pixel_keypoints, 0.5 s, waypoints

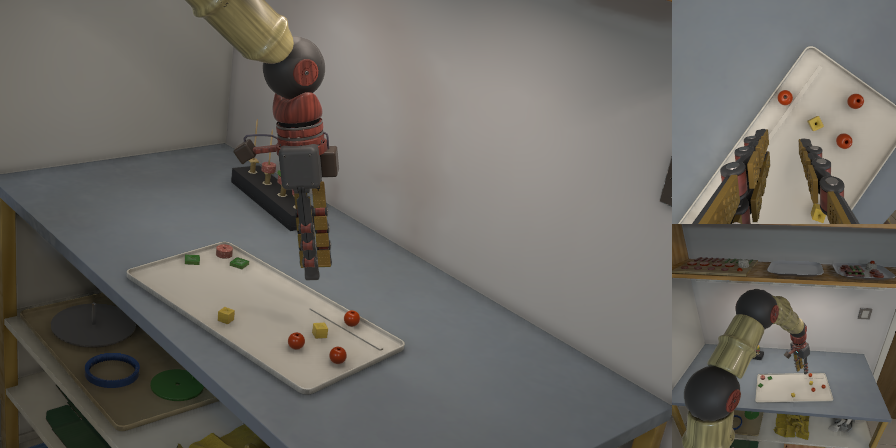R -33 51 1373, 8 93 37, -10 37 -92, 33. Base. Camera 691, 12 -91 -40

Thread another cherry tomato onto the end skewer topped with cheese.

R490519432508632431496658430 B500500500
